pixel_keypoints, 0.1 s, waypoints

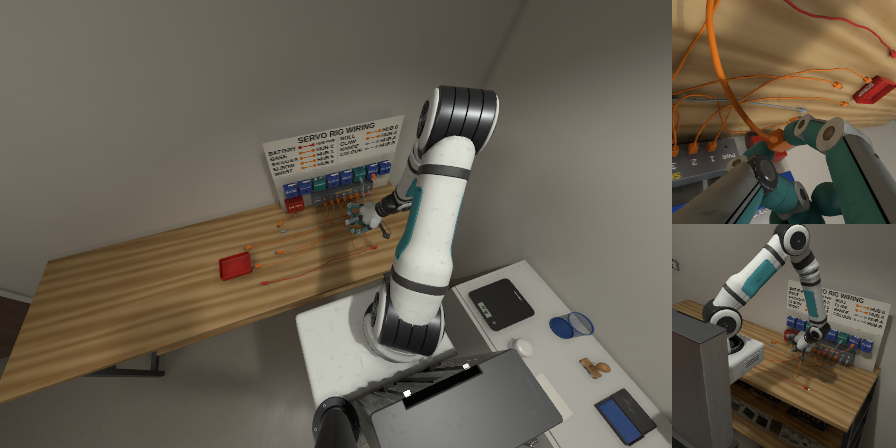R 63 3 934, -66 35 67, -74 -46 -49, 38, tips 0 28 100, 14 -6 147, 16 22 108, -15 20 107, -14 -7 147. Camera 950, 0 -56 -83

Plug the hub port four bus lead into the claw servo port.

R548473509530493518519479518t500500500i496499498m500500500r500500500l503501499
